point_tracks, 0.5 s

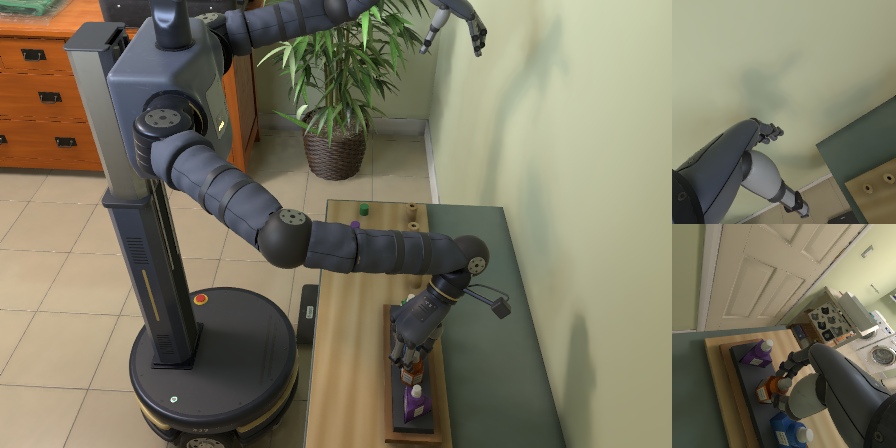R 145 248 1049, -2 75 66, -81 37 -45, 20, tips 15 29 124, 24 65 125, 6 64 125, -10 43 56, -22 42 51. L 249 -377 1236, -2 75 66, -100 -3 1, 96, tips 15 12 123, 21 -106 124, 4 -106 125, -13 -107 122, -28 -104 102. Base. Camera 985, 2 -75 -66
0: (421.9, 316.0, 0.969)
1: (422.1, 352.7, 1.058)
2: (405.7, 363.2, 1.040)
3: (0.015, 0.029, 0.124)
4: (0.024, 0.065, 0.125)
5: (0.006, 0.064, 0.125)
6: (-0.010, 0.043, 0.056)
7: (-0.022, 0.042, 0.051)
10: (459.0, -7.8, 1.157)
11: (423.2, 47.9, 1.237)
12: (476.9, 49.3, 1.236)
13: (0.015, 0.012, 0.123)
14: (0.021, -0.106, 0.124)
15: (0.004, -0.106, 0.125)
16: (-0.013, -0.107, 0.122)
17: (-0.028, -0.104, 0.102)
base: (0.000, 0.000, 0.000)

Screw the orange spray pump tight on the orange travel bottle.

0: (421.8, 316.1, 0.969)
1: (424.8, 352.2, 1.059)
2: (403.0, 364.1, 1.038)
3: (0.015, 0.024, 0.124)
4: (0.024, 0.070, 0.125)
5: (0.006, 0.070, 0.125)
7: (-0.021, 0.042, 0.051)
10: (458.8, -7.8, 1.157)
11: (423.1, 47.8, 1.237)
12: (476.8, 49.3, 1.236)
